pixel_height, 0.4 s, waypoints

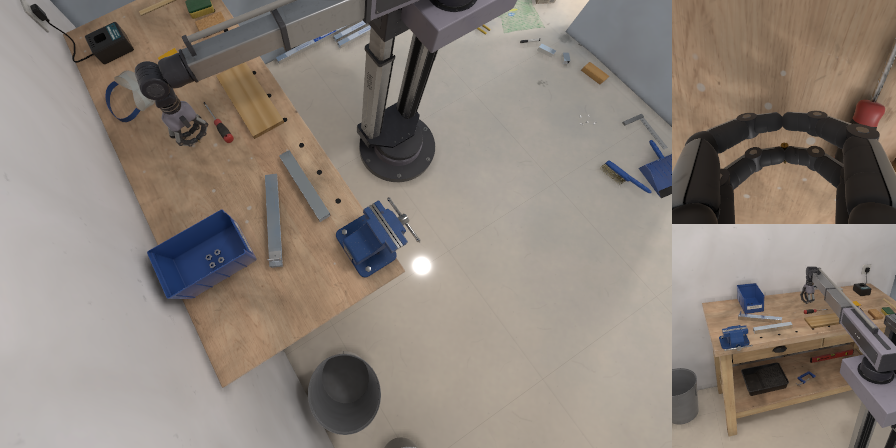R -511 906 567, -1 100 -7, 71 6 70, 0, tips 18 -8 130, 18 6 130, -18 7 130, -18 -7 130. Camera 948, -4 96 28, 100 4 0

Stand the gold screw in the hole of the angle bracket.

R200157058468445518500t500502499i500499499m500498499r500502499
